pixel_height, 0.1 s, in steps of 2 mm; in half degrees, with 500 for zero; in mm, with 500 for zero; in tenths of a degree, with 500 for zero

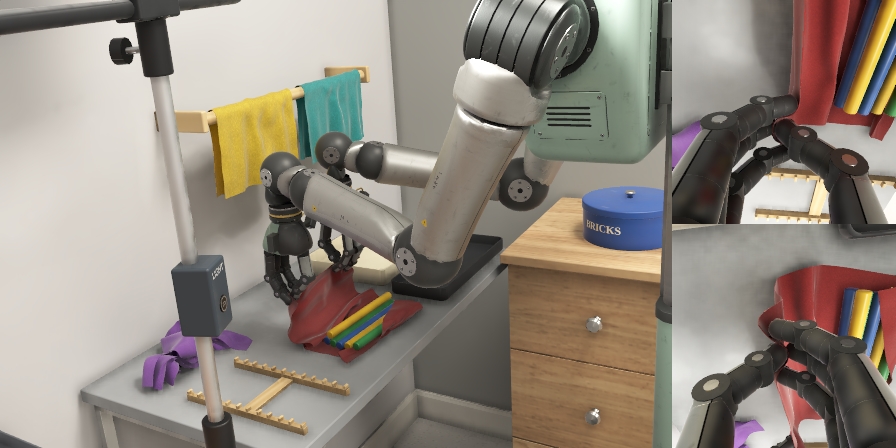R -39 539 1416, -3 100 1, 83 3 -55, 0, tips 0 -6 143, 23 -2 143, 0 9 147, -23 -2 144. L -131 541 1284, -2 100 1, 84 2 -54, 0, tips 0 2 143, 23 1 144, 0 -13 148, -23 3 143. Base. Camera 1393, -3 31 95, 100 9 0

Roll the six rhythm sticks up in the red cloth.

R334266420499500499500t500511494i500500500m500488495r500499499 L286297419499500499500t500487493i500502499m500514495r500500500 B500500500
